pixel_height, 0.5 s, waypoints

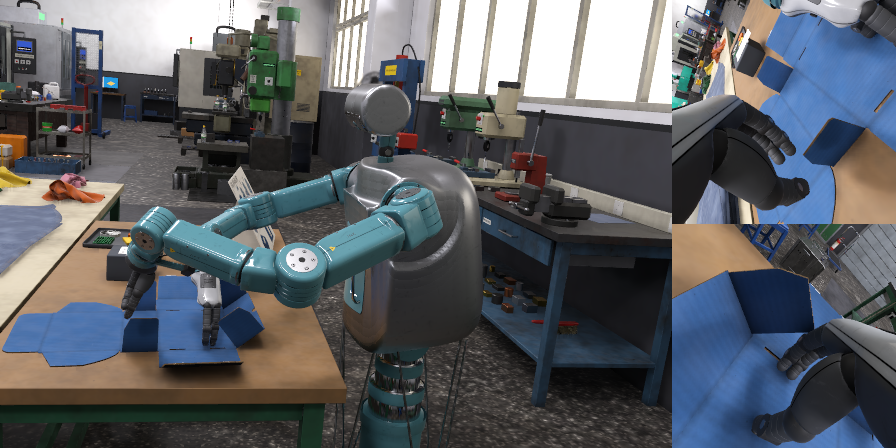R -236 560 1374, 0 100 -1, 23 -1 -97, 54, tips 15 12 124, 21 81 125, 4 81 125. L -380 470 1254, -30 95 -7, 24 0 -97, 28, tips 15 -25 124, 21 -68 125, 4 -68 125. Base. Camera 577, 2 20 98, 100 -9 0

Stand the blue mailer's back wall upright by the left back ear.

R209327027498498499498t501502500i500500500m500500500 L134311093500497500492t500495499i500503500m500502500 B500500500
